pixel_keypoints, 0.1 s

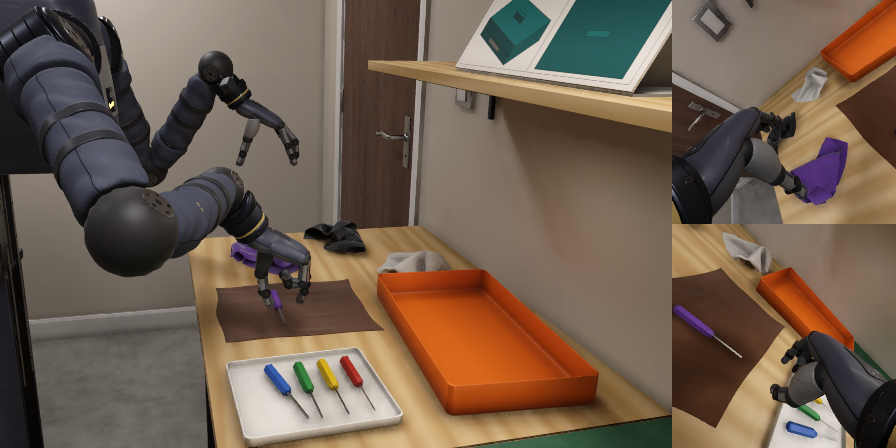R -86 123 1097, -1 96 28, 94 -9 34, 22, tips 15 22 124, 15 74 126, 6 43 75, -10 40 66, -21 39 60. L -151 -140 1445, -2 96 28, -98 4 -20, 96, tips 15 12 123, 21 -106 124, 4 -106 125, -13 -107 122, -28 -104 102. Base. Camera 520, 2 -96 -28

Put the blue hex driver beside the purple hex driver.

R446517470436625471457620471t500501499i500496499m500500499r500500499l501499500 L430322500 B500500500
